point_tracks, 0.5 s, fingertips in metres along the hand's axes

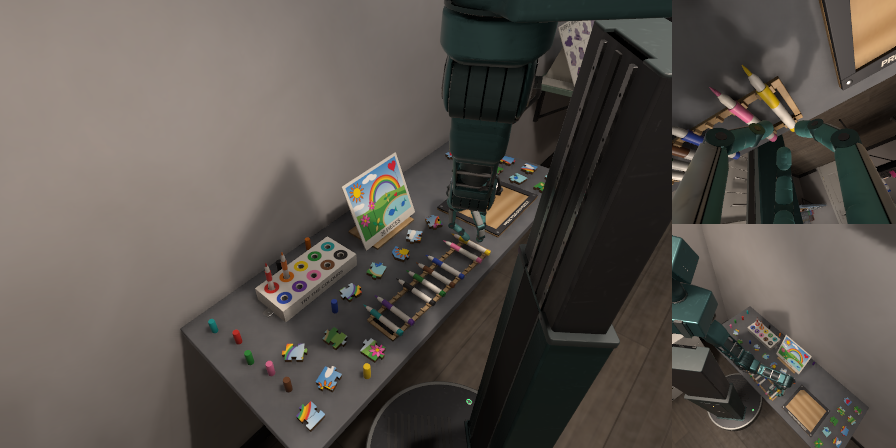R 393 30 1193, 34 88 33, 88 -17 -45, 30, tips 0 -24 153, 20 12 153, -20 12 152. Base. Camera 873, -7 -77 -64
0: (463.8, 195.1, 1.154)
1: (464.9, 234.9, 1.205)
2: (483.2, 232.1, 1.182)
3 thumb: (0.000, -0.024, 0.153)
4 index: (0.020, 0.012, 0.153)
5 middle: (-0.020, 0.012, 0.152)
base: (0.000, 0.000, 0.000)

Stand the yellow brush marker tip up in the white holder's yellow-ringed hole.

0: (463.2, 196.7, 1.158)
1: (464.6, 236.1, 1.210)
2: (482.6, 233.3, 1.187)
